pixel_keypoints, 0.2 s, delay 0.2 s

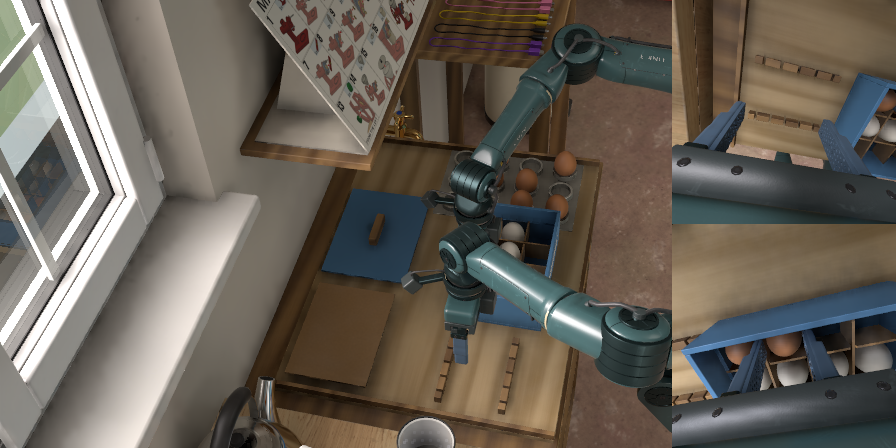R 254 71 1782, 12 68 72, 29 -72 64, 43. L 214 178 1587, 11 69 72, 28 -71 64, 86. Base. Camera 1428, -11 -68 -72

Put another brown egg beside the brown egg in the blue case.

R636480494632572492641525496
